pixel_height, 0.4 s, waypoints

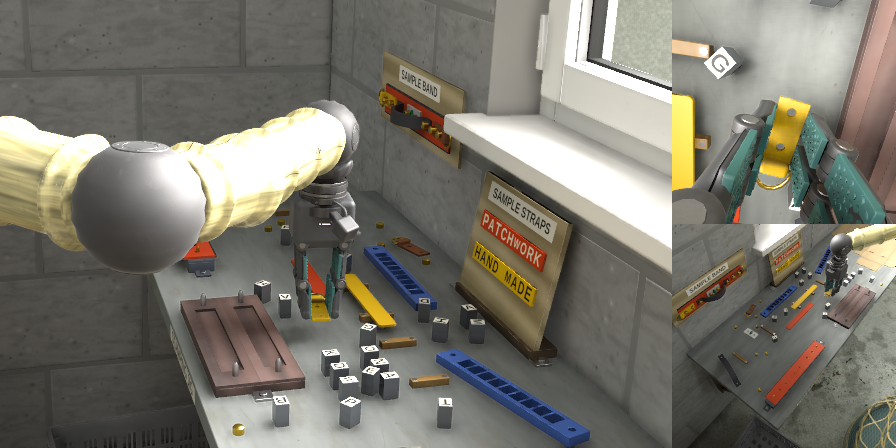R -4 558 1333, -1 100 0, -99 -1 -16, 24. Camera 612, 1 32 95, 100 -4 0

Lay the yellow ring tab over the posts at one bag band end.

R291257086499497500496
